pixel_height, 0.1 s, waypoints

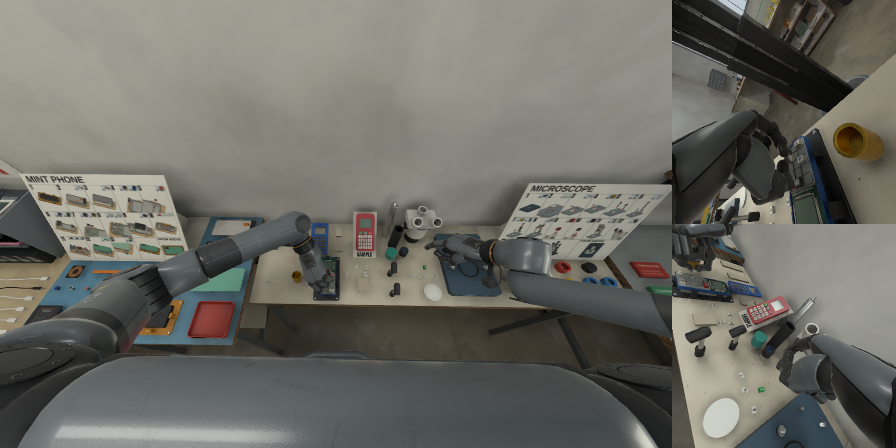R 333 625 289, -1 100 -1, -55 0 84, 0, tips 36 77 94, 30 110 121, 6 40 65, -13 37 60. L -38 701 258, 42 91 4, -23 7 97, 0, tips 17 -35 107, 25 -54 109, 6 -44 69, -13 -41 61. Base. Camera 757, 0 83 56, 100 0 0

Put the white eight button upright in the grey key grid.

R445260133500501500500t500501500i500500500m500500500r500499500 L327284048499510500500t500497499i500502499m500500499r500500499 B501500500
